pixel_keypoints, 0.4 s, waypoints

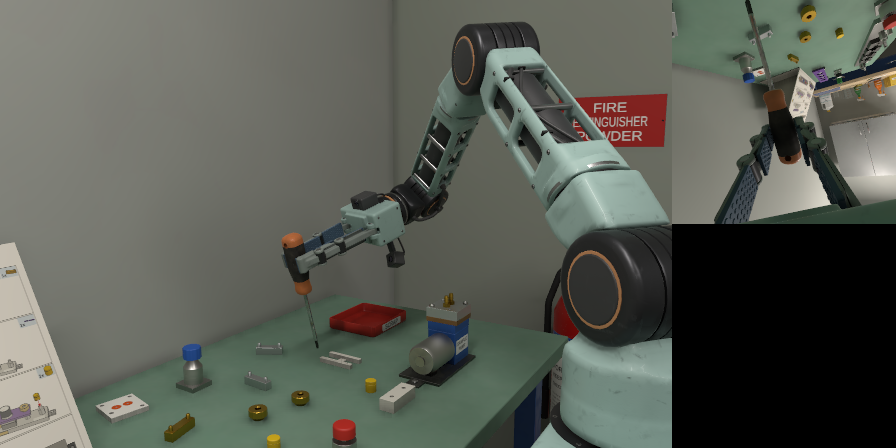R -54 54 953, -77 39 -50, 59 13 -80, 32. Base. Camera 402, -2 -99 -16

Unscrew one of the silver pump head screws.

R526559515459567509472576514 B500500500
